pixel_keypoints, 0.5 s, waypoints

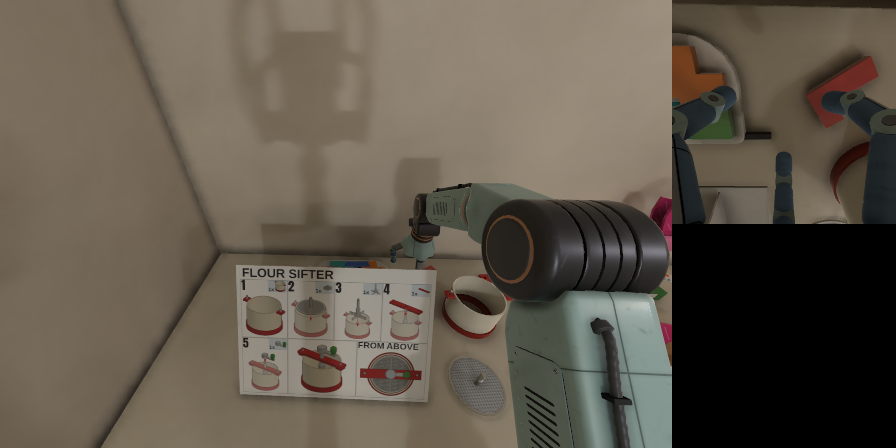R 241 138 753, 1 71 71, 86 36 -37, 82, tips 0 -55 147, 40 23 146, -40 23 146. Base. Camera 628, 0 -80 -60

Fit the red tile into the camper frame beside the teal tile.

R595529505580551512593576501t500520489i488493487m513492486 B500500500
